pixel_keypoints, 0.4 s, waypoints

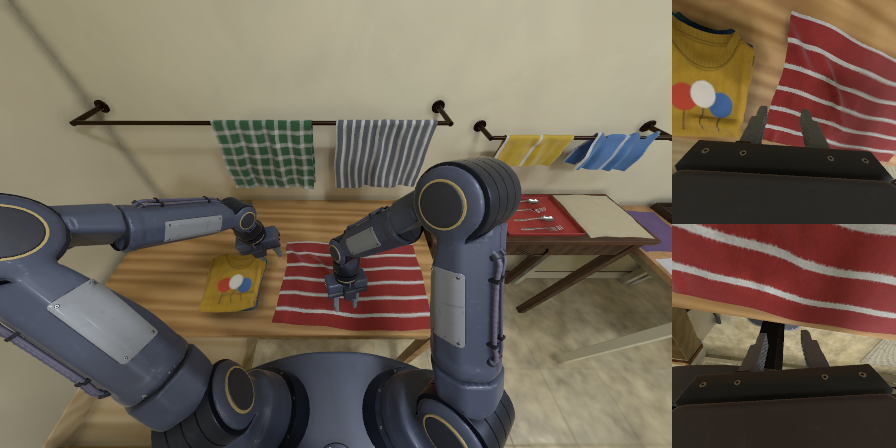R 28 242 670, 1 83 55, 97 -15 20, 44. L -205 97 707, 12 53 84, 97 -23 1, 44. Base. Head 0 49. Camera 1597, 0 -66 -75

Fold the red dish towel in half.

R514581532503627523523625510 L473483632487514606470516611 E499500
